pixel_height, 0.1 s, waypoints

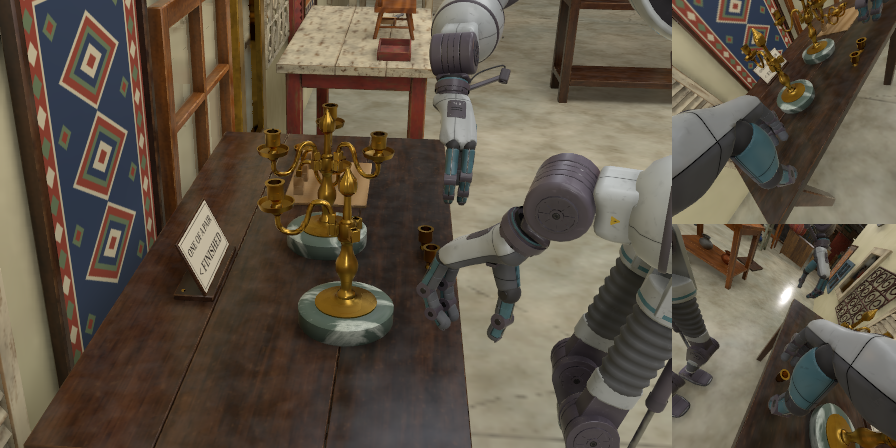R 235 595 1438, 0 100 0, -13 0 -99, 68, tips 21 13 153, 30 102 155, 5 102 155. L 194 605 975, 2 100 0, 81 -1 -59, 50, tips 21 -23 153, 30 -93 154, 6 -93 154. Camera 741, 0 43 90, 100 -1 0

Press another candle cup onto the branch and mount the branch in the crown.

R433219098500523500501t500498500i500500500 L471318136500500501501t500500500i500501500m500500501
